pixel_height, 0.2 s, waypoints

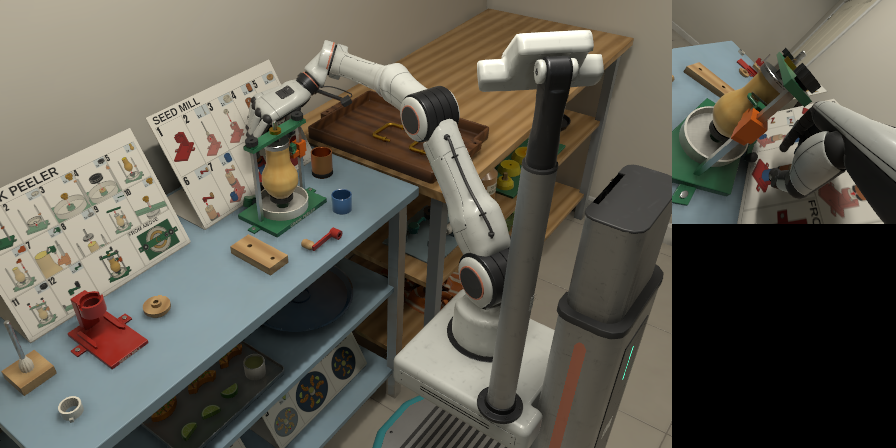R -214 875 1510, -37 93 -5, -72 -33 -61, 20, tips 22 36 176, 22 93 177, 9 62 105, -15 57 93, -30 56 84. Base. Camera 985, -2 59 80, 100 4 0

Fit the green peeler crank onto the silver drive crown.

R264151109500500500486t501517496i501486496m500500498r500501497l500500498 B500500500
